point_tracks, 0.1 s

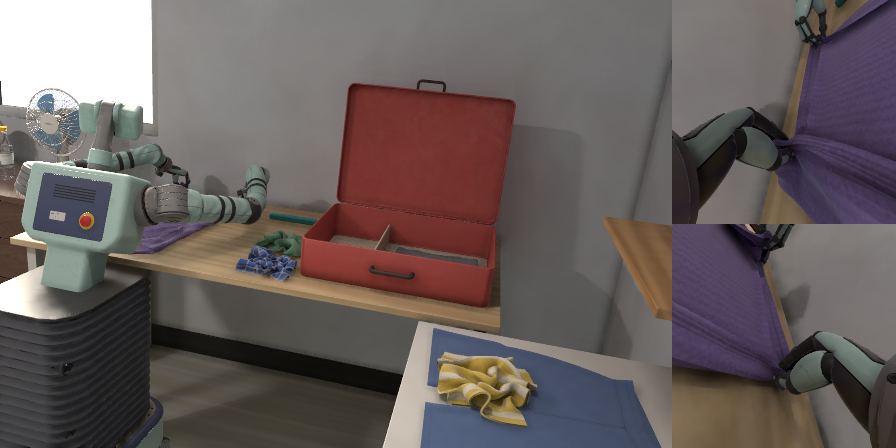R -355 -72 2474, -2 85 53, -49 -47 73, 0, tips 13 37 103, 15 48 105, 4 48 105. L -629 -144 2524, -1 84 53, -87 26 -43, 0, tips 12 -37 102, 15 -49 105, 3 -47 104. Base. Camera 748, 8 -95 -31
0: (244.5, 178.5, 2.410)
1: (247.3, 206.1, 2.467)
2: (245.4, 203.8, 2.481)
3: (0.013, 0.037, 0.103)
4: (0.015, 0.048, 0.105)
5: (0.004, 0.048, 0.105)
10: (177.6, 161.5, 2.459)
11: (178.8, 188.4, 2.519)
12: (183.6, 187.3, 2.528)
13: (0.012, -0.037, 0.102)
14: (0.015, -0.049, 0.105)
15: (0.003, -0.047, 0.104)
base: (0.000, 0.000, 0.000)

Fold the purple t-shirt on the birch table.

3: (0.016, 0.060, 0.091)
4: (0.017, 0.030, 0.097)
5: (0.004, 0.039, 0.101)
10: (180.2, 164.5, 2.461)
11: (181.3, 191.3, 2.521)
12: (186.1, 190.2, 2.530)
13: (0.016, -0.058, 0.091)
14: (0.017, -0.031, 0.097)
15: (0.004, -0.041, 0.101)
